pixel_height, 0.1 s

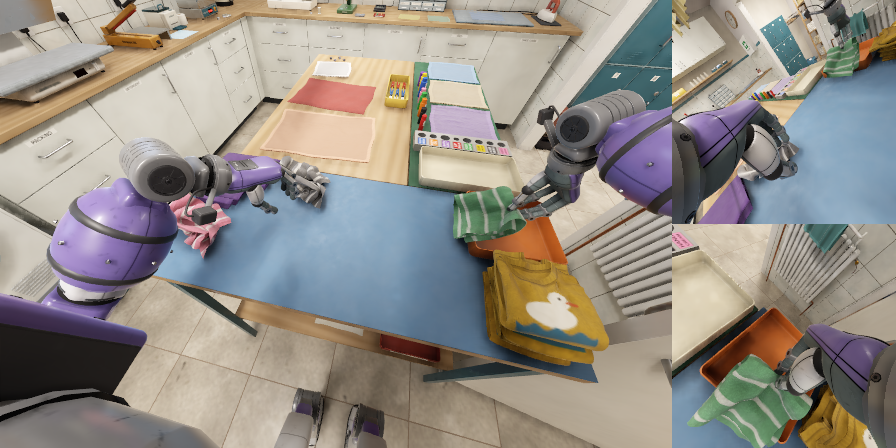R 429 402 348, -37 93 1, 93 37 -4, 0, tips 13 36 125, 23 48 125, 3 51 125, -13 47 122. L -117 359 328, 19 97 17, -71 26 -66, 34, tips 15 -22 125, 21 -71 125, 4 -71 125, -13 -72 122. Base. Camera 501, 0 80 60, 100 0 0

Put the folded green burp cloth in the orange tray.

R521211088500500500500t504524491i496486494m501493496r500500500 L281200142500500500499t500500499i500501500m500500500r500500500 B500500500
